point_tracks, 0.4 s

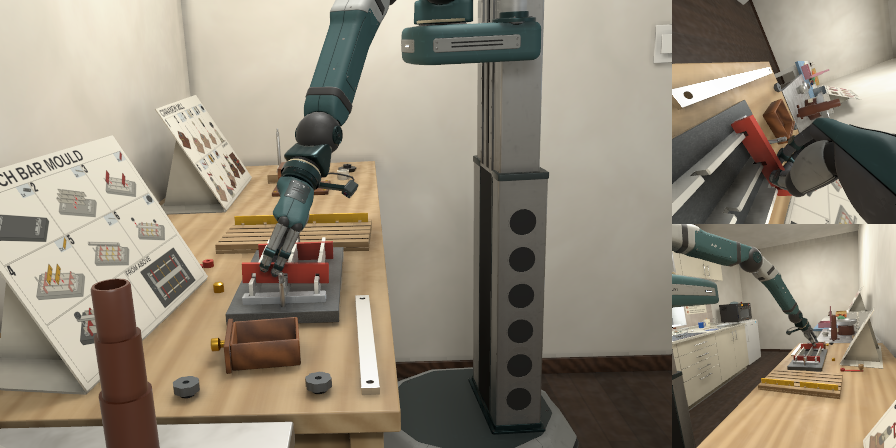R -98 64 1084, -39 91 18, -3 18 -98, 3, tips 15 38 124, 22 56 125, 4 57 125. Base. Camera 412, -5 -96 -26
0: (301.5, 194.1, 1.063)
1: (273.5, 262.3, 1.095)
2: (271.8, 265.9, 1.073)
3: (0.015, 0.038, 0.124)
4: (0.022, 0.056, 0.125)
5: (0.004, 0.057, 0.125)
base: (0.000, 0.000, 0.000)

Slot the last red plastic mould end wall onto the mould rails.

0: (302.2, 196.3, 1.065)
1: (274.2, 264.6, 1.096)
2: (272.8, 267.7, 1.076)
3: (0.016, 0.052, 0.119)
4: (0.021, 0.048, 0.122)
5: (0.004, 0.053, 0.123)
